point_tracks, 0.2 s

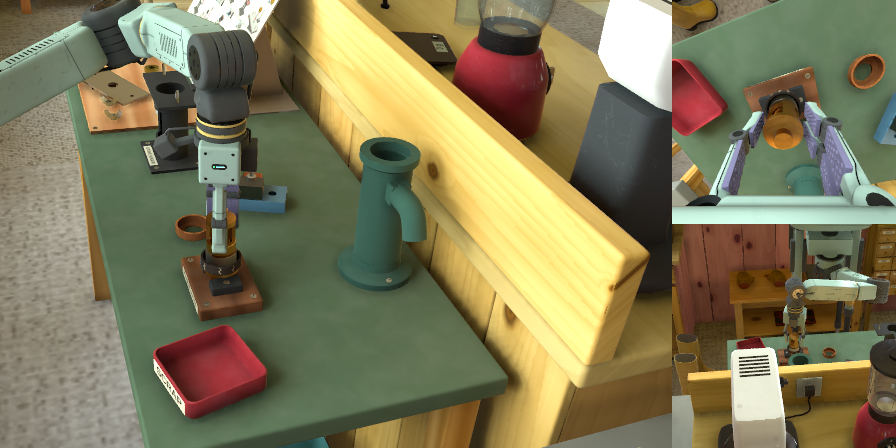R -159 6 1091, -8 83 54, -5 -55 83, 51. Camera 718, 8 -83 -54
0: (220.1, 150.6, 1.025)
1: (218.1, 242.1, 1.061)
2: (221.9, 213.6, 1.120)

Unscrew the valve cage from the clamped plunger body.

0: (220.0, 150.5, 1.025)
1: (219.1, 237.2, 1.071)
2: (220.9, 217.9, 1.111)
